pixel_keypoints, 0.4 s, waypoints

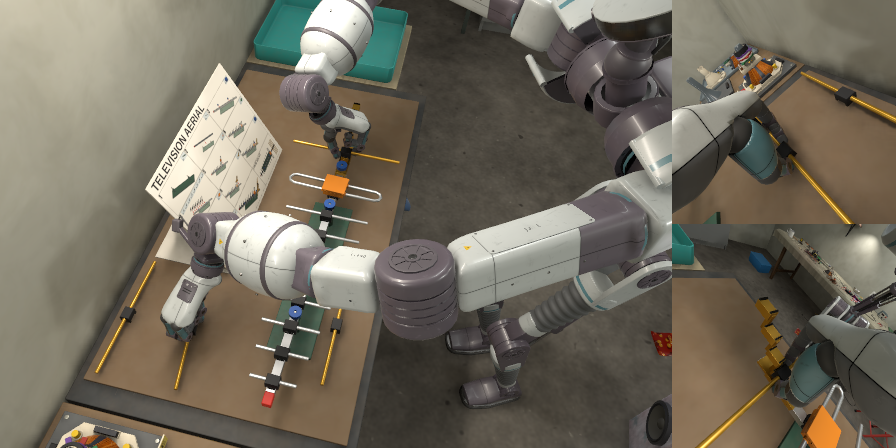R 27 -186 1389, -5 61 79, 97 -16 18, 14, tips 23 34 153, 23 80 154, 9 56 78. L -315 222 1173, -5 59 81, 45 -71 54, 14, tips 19 -33 152, 24 -80 154, 9 -54 83. Base. Camera 1119, 5 -59 -80

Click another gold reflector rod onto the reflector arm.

R513336498502391498517387499t500499500i500501500m500500500 L342597473355633472350644478t507460485i507540482m500499496 B500500500
